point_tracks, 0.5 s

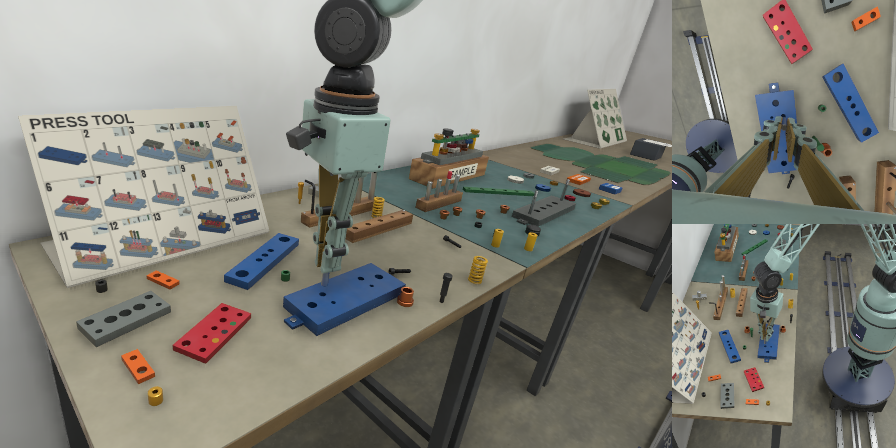R -12 52 711, -10 89 43, -44 -43 78, 9. Base. Camera 1292, 10 -90 -42
0: (335.6, 186.7, 0.659)
1: (331.7, 259.4, 0.699)
2: (324.1, 250.7, 0.722)
base: (0.000, 0.000, 0.000)

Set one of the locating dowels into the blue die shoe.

0: (334.4, 195.0, 0.664)
1: (329.1, 265.8, 0.707)
2: (323.9, 259.8, 0.722)
